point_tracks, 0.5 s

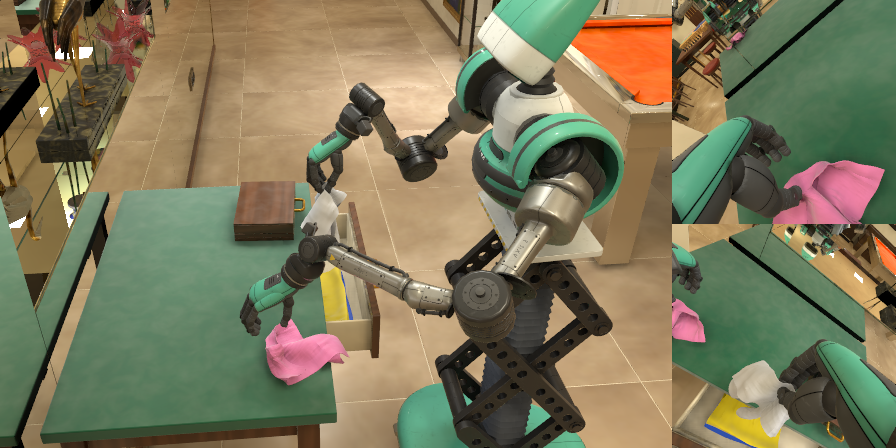R -17 -78 1565, 9 88 47, -99 12 -3, 0, tips 13 50 120, 18 59 126, 3 56 125, -12 51 121, -28 53 109. L -134 199 1406, 1 82 57, 100 -2 1, 39, tips 15 -20 125, 21 -74 125, 4 -74 126, -13 -75 122, -28 -76 109. Base. Camera 1806, 0 -85 -53
0: (322.1, 139.5, 1.508)
1: (331.9, 188.2, 1.565)
2: (323.1, 189.3, 1.565)
3: (0.013, 0.050, 0.120)
4: (0.018, 0.059, 0.126)
5: (0.003, 0.056, 0.125)
6: (-0.012, 0.051, 0.121)
7: (-0.028, 0.053, 0.109)
10: (265.3, 274.9, 1.337)
11: (283.9, 320.1, 1.406)
12: (255.2, 320.8, 1.406)
13: (0.015, -0.020, 0.125)
14: (0.021, -0.074, 0.125)
15: (0.004, -0.074, 0.126)
16: (-0.013, -0.075, 0.122)
17: (-0.028, -0.076, 0.109)
base: (0.000, 0.000, 0.000)

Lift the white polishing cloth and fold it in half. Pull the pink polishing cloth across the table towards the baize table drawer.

0: (320.9, 139.4, 1.508)
1: (330.8, 188.0, 1.566)
2: (322.1, 189.2, 1.565)
3: (0.020, 0.071, 0.107)
4: (0.020, 0.036, 0.116)
5: (0.005, 0.047, 0.121)
6: (-0.012, 0.052, 0.121)
10: (270.9, 273.0, 1.337)
11: (287.5, 318.6, 1.407)
12: (257.4, 318.0, 1.406)
13: (0.015, -0.018, 0.125)
14: (0.021, -0.076, 0.125)
15: (0.004, -0.075, 0.126)
16: (-0.013, -0.076, 0.122)
17: (-0.028, -0.078, 0.109)
